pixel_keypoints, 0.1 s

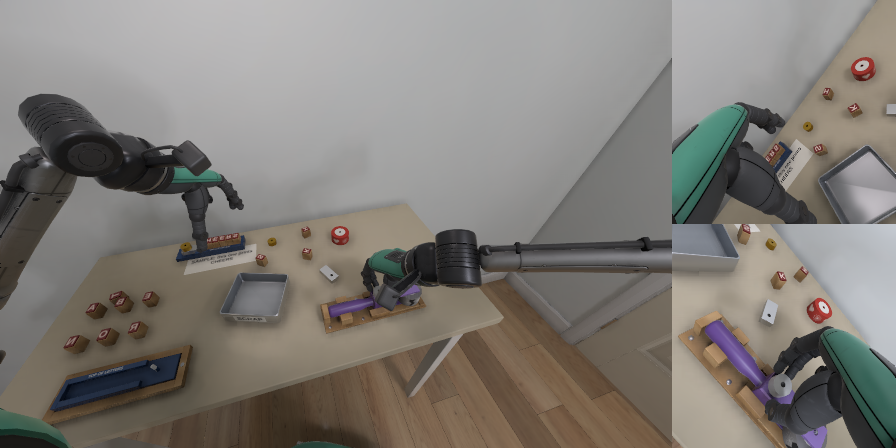R 94 146 480, 2 77 64, -54 -53 66, 30, tips 15 24 124, 24 69 125, 7 70 125, -10 40 66, -22 39 60. L -215 -3 418, 2 76 65, -16 65 -75, 96, tips 15 12 123, 23 -106 124, 6 -106 125, -10 -40 67, -22 -39 60. Base. Camera 489, -2 -76 -65

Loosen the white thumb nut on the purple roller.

R548542500545617490539583511t500500500i500500500m500500500r500500499l500500500 L356406501t500500500i499500500m500500500r500500500l500500500 B500500500
